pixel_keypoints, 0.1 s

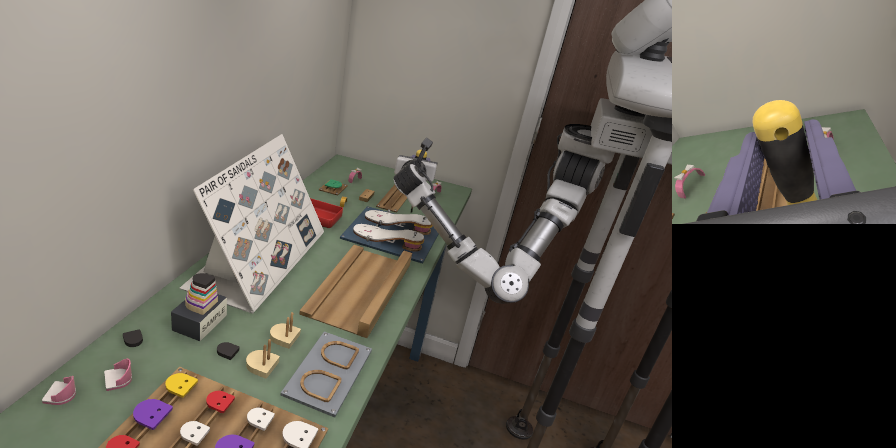R 252 -190 1629, 27 -33 90, 95 23 -20, 33. Base. Camera 761, 11 -88 -47

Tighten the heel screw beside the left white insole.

R577419498575402497589407498
